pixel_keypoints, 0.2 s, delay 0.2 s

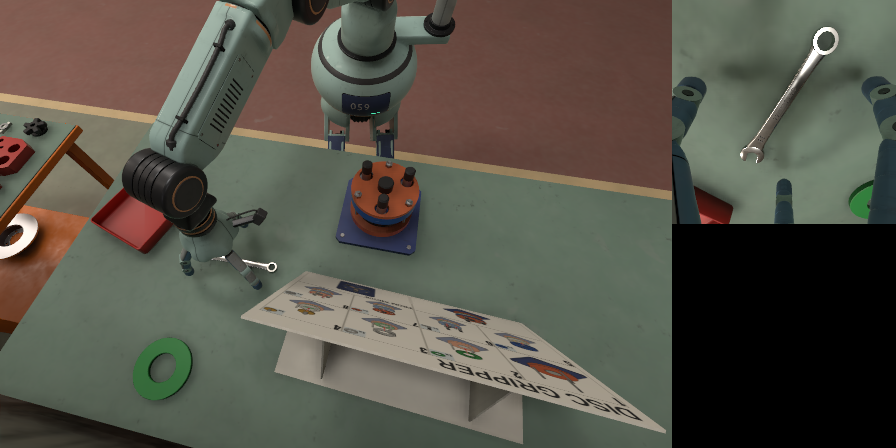R -212 68 626, 2 48 88, -20 86 -46, 142, tips 0 -80 147, 70 40 147, -69 40 147. Base. Camera 614, -2 -48 -88

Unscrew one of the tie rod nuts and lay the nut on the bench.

R369505490408497489375604494t500505500i495498500m504498500
